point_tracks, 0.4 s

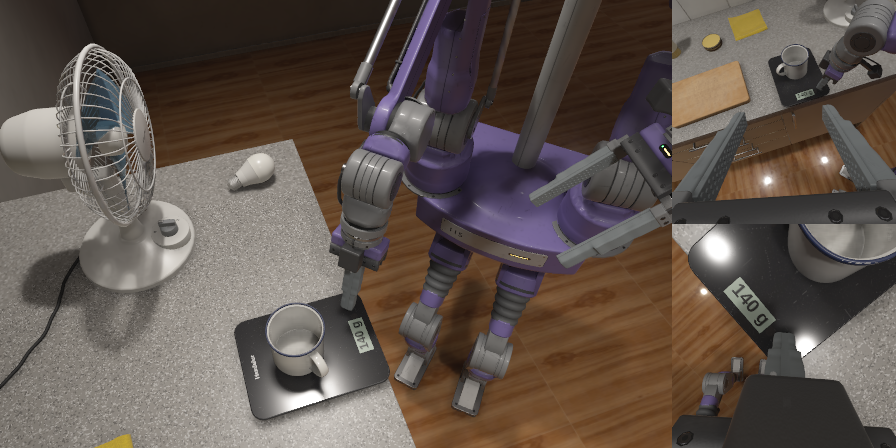R 21 127 870, -13 80 59, -89 -35 28, 0. L 246 1 589, -73 50 47, -9 -74 66, 80. Camera 797, -1 -63 -78
0: (358.6, 243.7, 0.799)
1: (353.1, 302.3, 0.867)
2: (342.2, 297.6, 0.873)
10: (664.0, 164.7, 0.533)
11: (539.2, 192.6, 0.622)
12: (571.8, 259.4, 0.556)

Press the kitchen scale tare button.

0: (358.3, 246.3, 0.804)
1: (352.8, 304.4, 0.872)
2: (342.0, 299.7, 0.878)
10: (663.9, 164.8, 0.532)
11: (539.2, 192.7, 0.622)
12: (571.7, 259.5, 0.555)
